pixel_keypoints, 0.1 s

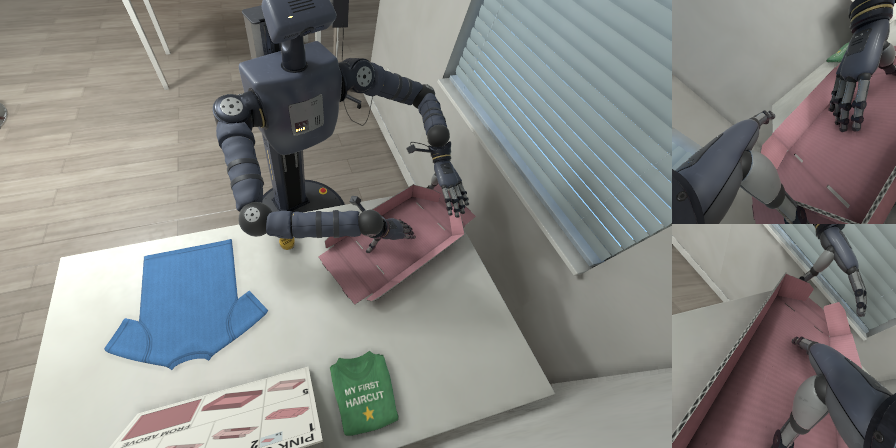R 165 52 1036, -5 55 84, 86 -40 31, 96, tips 1 -29 112, 25 135 106, 1 144 112, -16 136 106, -37 122 88. L 353 -74 1048, 3 81 59, -21 -57 79, 96, tips 17 34 112, 25 -137 104, 4 -144 110, -17 -139 104, -37 -122 87. Base. Camera 1677, 5 -53 -85

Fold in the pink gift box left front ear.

R555497510532536508560515510t498503501i500500500m498493505r500500500l500500501 L608426487593461488610488488t491495502i500500500m500501500r500500500l500500500 B500500500
